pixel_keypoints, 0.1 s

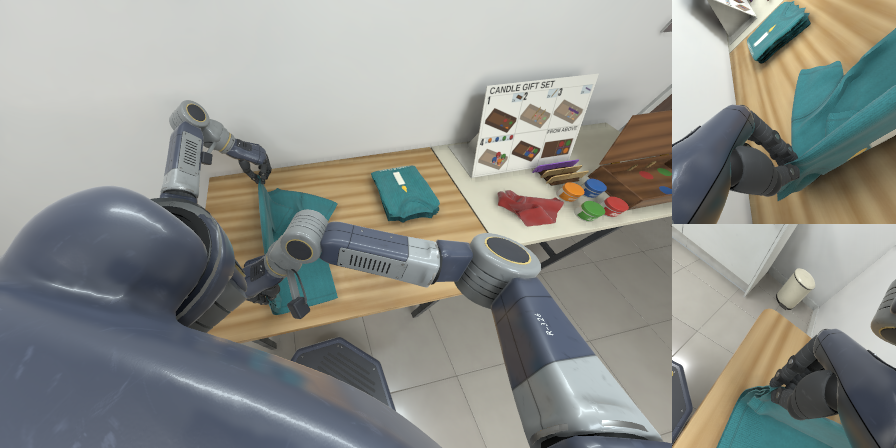R -157 168 526, 0 57 82, -98 17 -11, 0, tips 14 39 125, 22 50 126, 2 49 125, -13 47 122, -27 48 109. L -239 -142 733, 0 56 83, -98 17 -12, 0, tips 17 -37 125, 22 -52 126, 8 -50 126, -12 -47 122, -28 -49 109. Base. Head 30 56. Camera 1434, 0 -56 -83

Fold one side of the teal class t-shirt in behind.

R410586528431612523422614523t506541477i496477488m503490494r500500500l500501500 L410393519418438516425437516t504458477i496524488m497512493r500499500l501499500 B500500500 E500500
